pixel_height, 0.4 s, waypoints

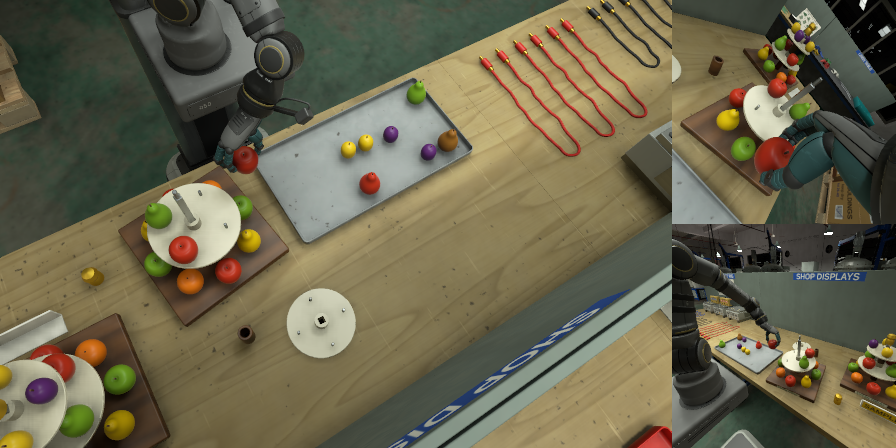R -129 729 429, 1 100 0, -78 1 -62, 43, tips 13 9 105, 18 65 106, 3 64 105. Base. Camera 909, 6 92 38, 100 -6 0

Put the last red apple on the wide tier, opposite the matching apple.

R194180167500517500486t500513499i500491499m500495499
